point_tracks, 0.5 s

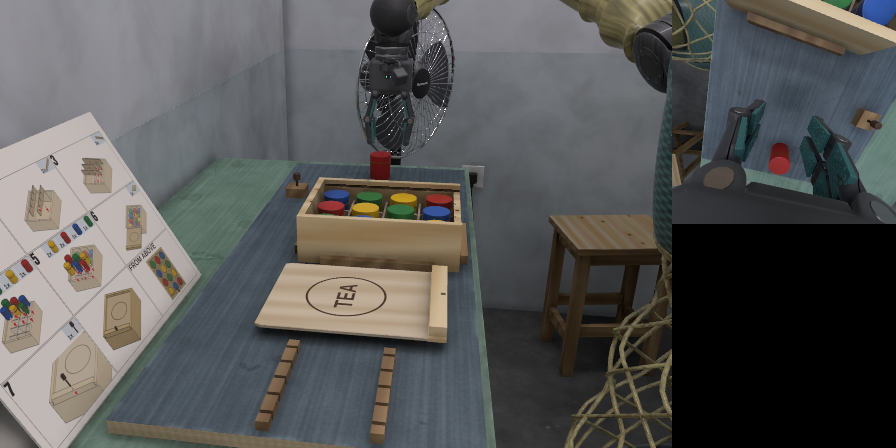R 106 -180 1278, 0 93 37, -99 -6 14, 57. Base. Camera 469, -1 -92 -38
0: (390.1, 72.4, 1.234)
1: (407.4, 133.9, 1.273)
2: (368.8, 132.4, 1.284)
base: (0.000, 0.000, 0.000)

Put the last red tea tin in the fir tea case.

0: (381.6, 71.4, 1.339)
1: (398.2, 128.0, 1.379)
2: (362.7, 126.7, 1.391)
